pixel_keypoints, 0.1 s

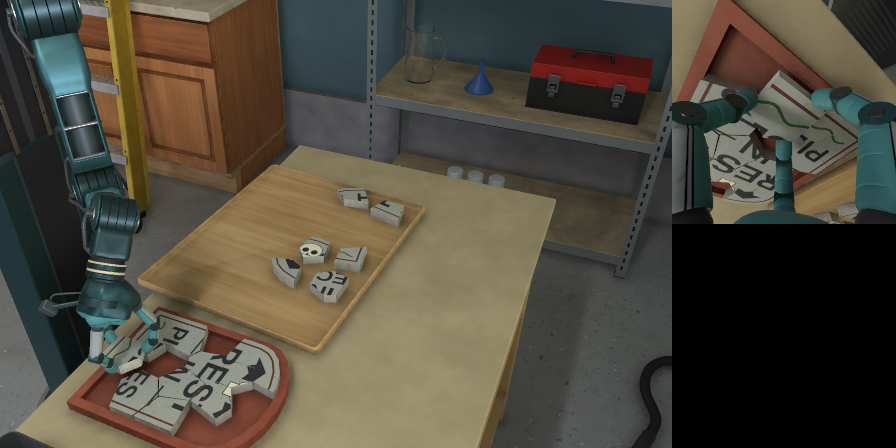R -367 216 1135, 2 81 59, 27 -57 78, 59, tips 0 -37 152, 34 19 152, -33 19 152. Base. Camera 899, -2 -81 -59

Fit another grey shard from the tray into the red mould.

R272609500277706505297667495t500510497i485493496m515491495 B500500500
